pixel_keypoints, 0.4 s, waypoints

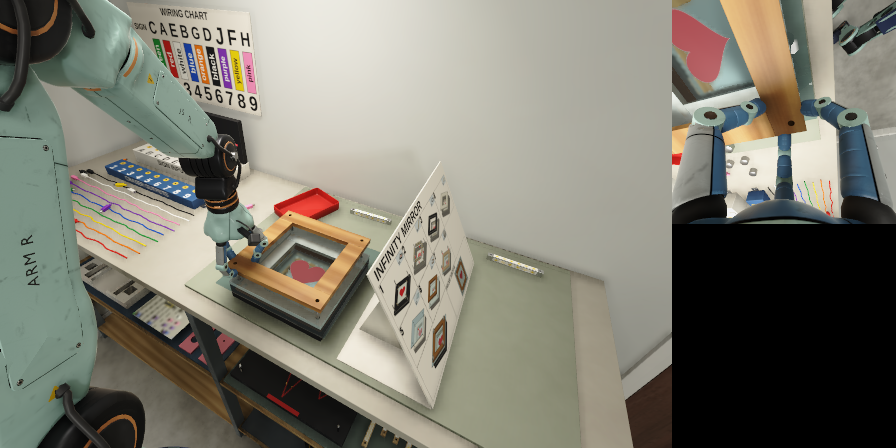R -210 83 690, 2 79 61, -96 19 -21, 42, tips 0 -31 146, 24 15 145, -24 15 145. Base. Camera 1445, 3 -79 -61

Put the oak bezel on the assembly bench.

R322462541354525533332532540t500534482i461477472m539476470 B500500500
